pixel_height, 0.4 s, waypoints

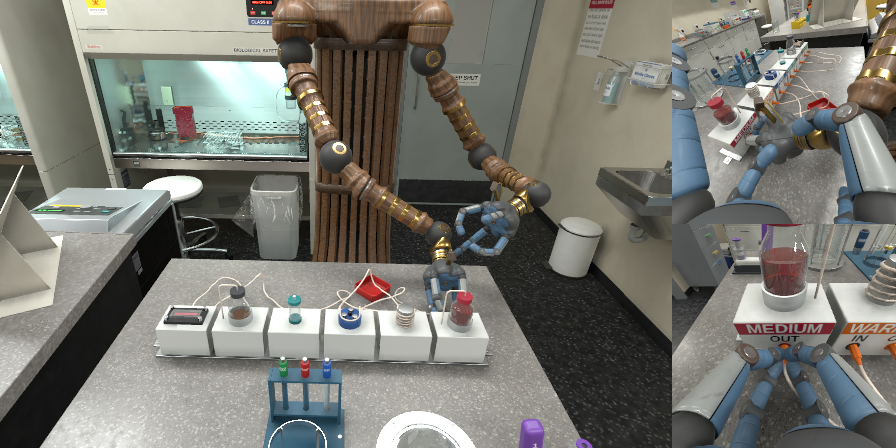R 333 766 879, -2 48 -88, -70 62 36, 4, tips 0 -10 178, 11 1 177, 0 13 179, -12 0 178. L 393 599 1032, -84 37 -40, -55 -53 65, 35, tips 0 28 163, 146 0 157, 0 -27 163, -145 0 158. Base. Camera 812, 1 47 88, 100 -2 0

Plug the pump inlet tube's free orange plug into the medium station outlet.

R448317044499500500496t500529478i460499467m500455462r541500464 L464240214499500500499t500500499i500500500m500500500r500500500 B501500500
